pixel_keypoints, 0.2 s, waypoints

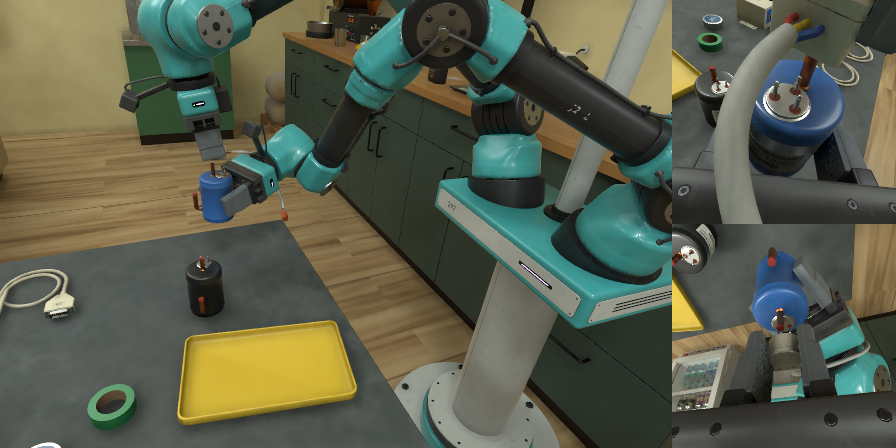R -207 -127 685, 10 83 55, -33 -50 80, 25. L -210 -45 733, -64 55 -53, -76 -37 53, 55. Camera 1243, 7 -86 -50

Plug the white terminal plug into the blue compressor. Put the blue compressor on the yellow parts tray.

R355275500376388515376382486 L431412500372450496394470503
